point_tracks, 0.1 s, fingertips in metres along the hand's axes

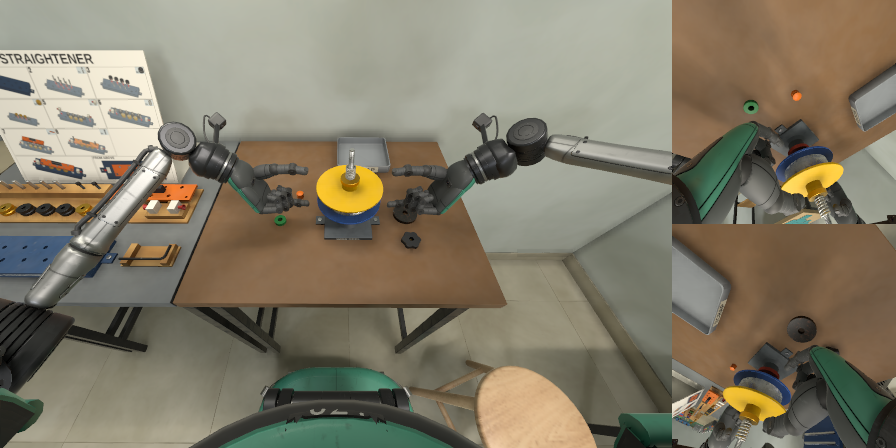R 124 -71 480, -100 4 6, 7 60 79, 52, tips 15 1 125, 15 92 126, 6 44 74, -10 40 66, -21 39 60. L -69 -74 481, 100 4 6, 7 -60 -80, 52, tips 15 -1 124, 15 -92 125, 7 -44 74, -10 -40 66, -21 -39 59. Base. Head 0 45. Camera 1269, 0 -60 -80
0: (454.4, 185.4, 0.473)
1: (397.3, 175.3, 0.452)
2: (392.7, 200.3, 0.509)
3 thumb: (0.015, 0.001, 0.125)
4 index: (0.015, 0.092, 0.126)
5 middle: (0.006, 0.044, 0.074)
6 ring: (-0.010, 0.040, 0.066)
7 little: (-0.021, 0.039, 0.060)
10: (242.4, 184.7, 0.473)
11: (300.8, 174.1, 0.453)
12: (302.3, 199.2, 0.510)
13 thumb: (0.015, -0.001, 0.124)
14 index: (0.015, -0.092, 0.125)
15 middle: (0.007, -0.044, 0.074)
16 ring: (-0.010, -0.040, 0.066)
17 little: (-0.021, -0.039, 0.059)
base: (0.000, 0.000, 0.000)
head: (0.002, 0.786)

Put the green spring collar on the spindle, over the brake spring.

0: (454.4, 185.3, 0.473)
1: (397.4, 174.3, 0.450)
2: (392.5, 201.0, 0.510)
3 thumb: (0.015, -0.003, 0.125)
4 index: (0.017, 0.097, 0.126)
5 middle: (0.006, 0.046, 0.087)
7 little: (-0.021, 0.039, 0.059)
10: (242.3, 184.6, 0.473)
11: (300.8, 174.0, 0.452)
12: (302.3, 199.2, 0.509)
17 little: (-0.021, -0.039, 0.060)
head: (0.001, 0.784)
